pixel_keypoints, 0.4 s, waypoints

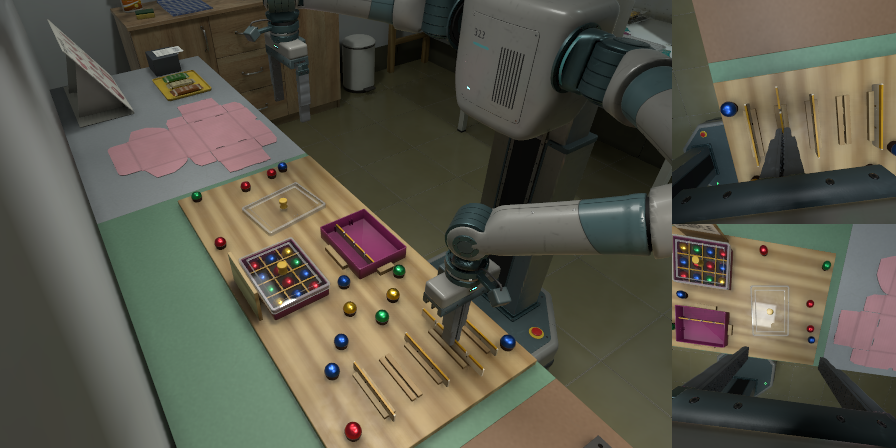R -111 -295 1174, 3 76 64, -52 -54 66, 128. L 218 210 890, 3 77 64, -85 35 -39, 2. Base. Camera 791, -3 -77 -64

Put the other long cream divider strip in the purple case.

R450251501469339501442307501 L600531527591600526597595524 B500500500
